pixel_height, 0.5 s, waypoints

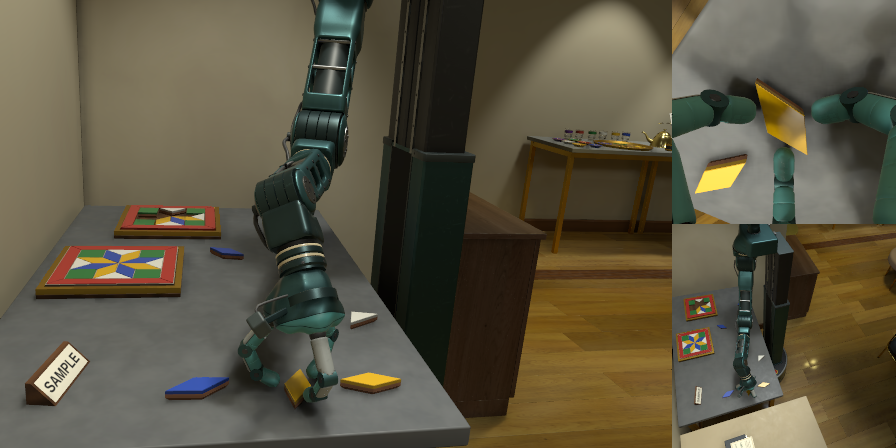R -18 410 688, 0 100 0, -48 0 87, 48, tips 0 -32 137, 28 16 137, -28 16 137. Base. Camera 419, 2 27 96, 100 -7 0

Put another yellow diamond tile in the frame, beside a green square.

R298388007500500500491t500505500i494496500m506496500 B500500500
